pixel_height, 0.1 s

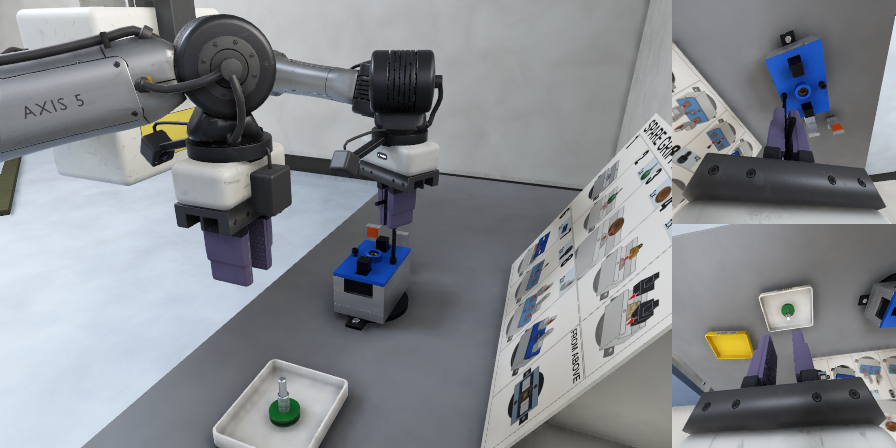R -90 206 387, 0 100 0, 39 0 92, 22. L 77 245 587, 0 100 0, -57 0 82, 5. Base. Camera 390, -1 40 92, 100 2 0

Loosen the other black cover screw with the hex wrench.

R241260185 L395212148500468500495
